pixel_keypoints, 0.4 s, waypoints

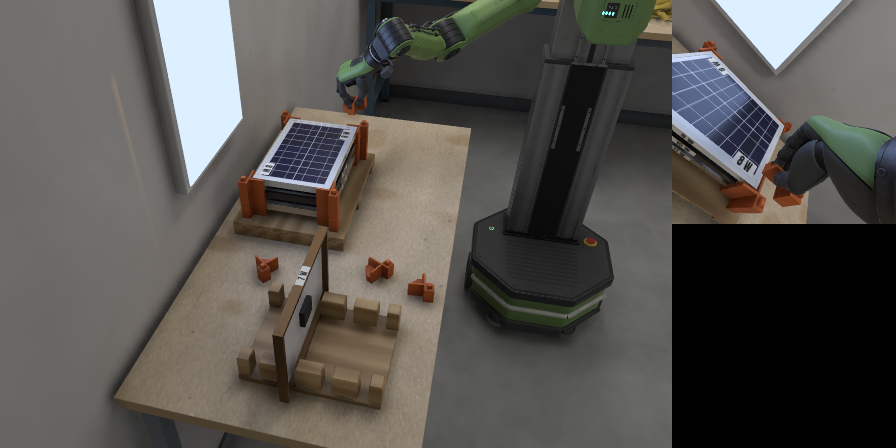R 45 -315 1536, 7 60 80, -96 -16 21, 3, tips 15 36 124, 23 54 125, 6 53 125, -11 43 56. Base. Camera 972, 0 -77 -64

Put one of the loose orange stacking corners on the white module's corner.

R515264495520321497514320496t502513496i499494498m500493496r500500500 B497500496
